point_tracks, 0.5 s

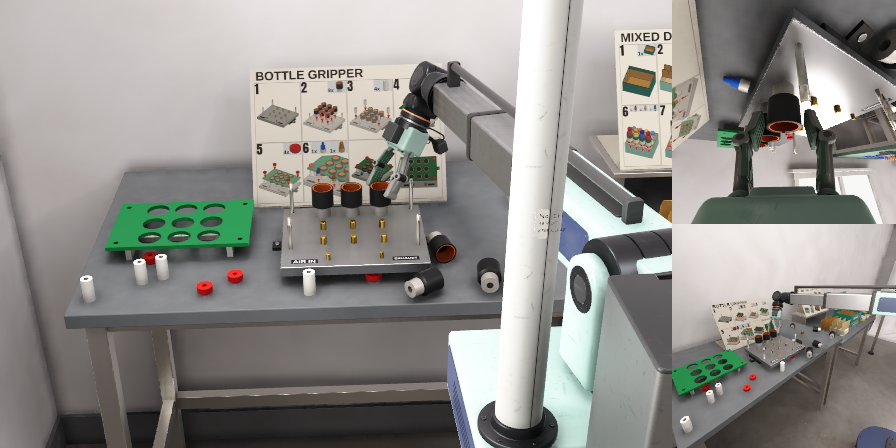R 94 -76 1865, -42 89 17, 52 39 -76, 51. Camera 923, -3 -88 -48
0: (407.5, 131.7, 1.844)
1: (371.8, 179.2, 1.892)
2: (391.5, 192.1, 1.838)

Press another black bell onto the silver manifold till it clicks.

0: (445.0, 117.1, 1.863)
1: (408.3, 164.6, 1.910)
2: (430.2, 177.2, 1.854)
